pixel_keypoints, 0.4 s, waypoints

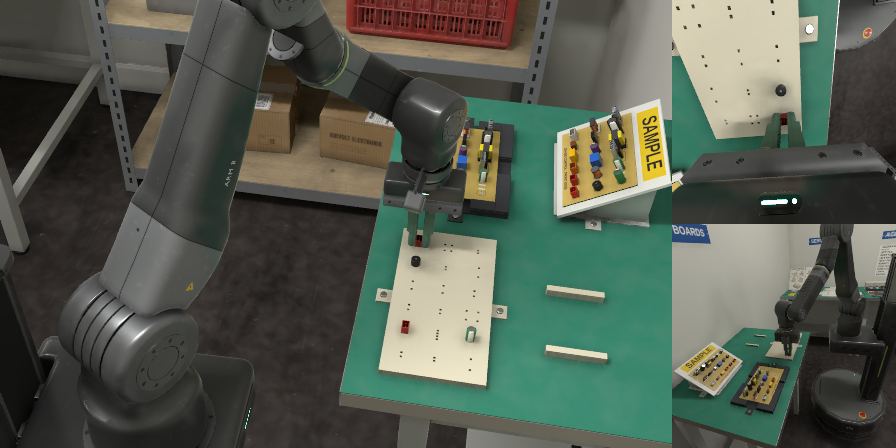R 123 19 1346, -1 72 69, -98 -13 12, 9. Base. Camera 960, 1 -72 -69

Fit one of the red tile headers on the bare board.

R593378491595475492578472492 B500500500
